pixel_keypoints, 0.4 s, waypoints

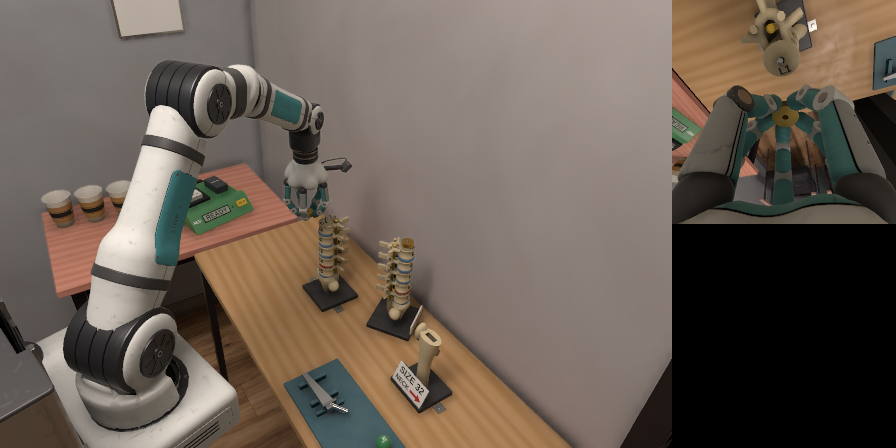R -72 -33 1235, 0 80 60, -68 43 -59, 21, tips 0 -17 145, 18 -7 145, 11 17 146, -12 14 146, -17 -5 146. Base. Camera 963, 1 -83 -56

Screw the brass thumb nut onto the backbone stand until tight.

R471414507477474503468481505t500529479i464517469m476466465r528470464l540509464
